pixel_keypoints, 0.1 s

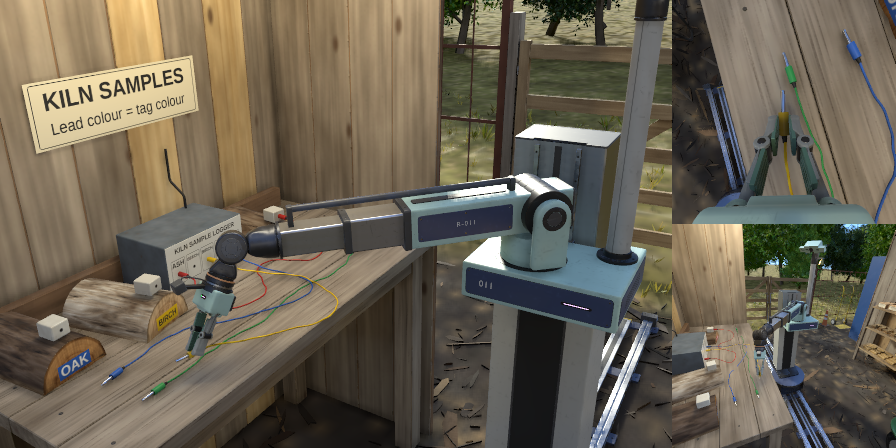R -300 263 1374, -34 94 2, -67 -25 70, 13. Base. Camera 1680, -4 -93 -37

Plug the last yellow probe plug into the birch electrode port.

R381582507361658515358652510
